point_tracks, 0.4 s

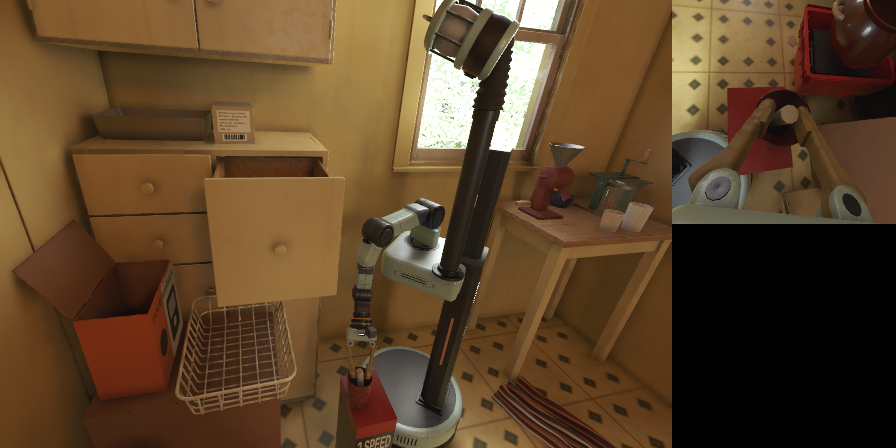R 70 427 920, -4 95 -29, -100 -4 1, 24. Camera 1326, 6 -91 -41
0: (360.3, 327.9, 0.956)
1: (367.0, 372.2, 0.920)
2: (351.8, 371.5, 0.920)

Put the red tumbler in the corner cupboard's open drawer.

0: (361.2, 323.7, 0.948)
1: (369.1, 368.2, 0.912)
2: (352.7, 367.6, 0.912)
